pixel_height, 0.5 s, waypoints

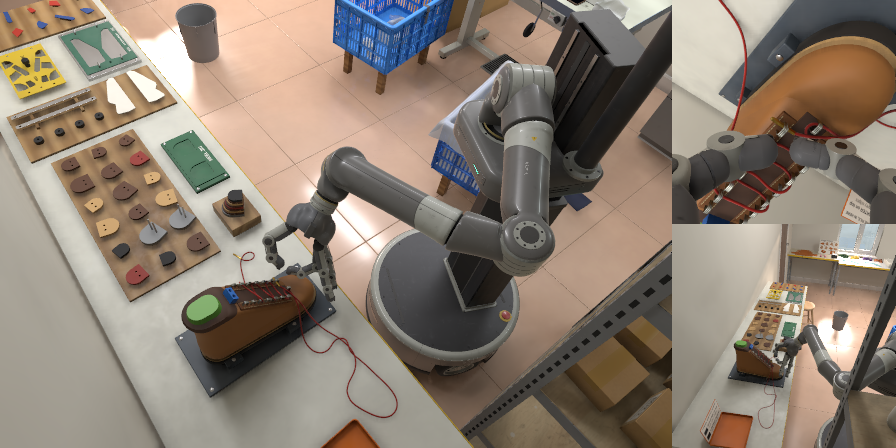R -70 1000 557, -46 73 -50, 88 34 -32, 8, tips 0 -17 158, 30 125 157, 0 15 160, -30 122 159. Base. Camera 1128, 4 82 57, 100 -5 0

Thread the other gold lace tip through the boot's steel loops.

R279270120540434531501t500500500i500500501m500500500r500503497
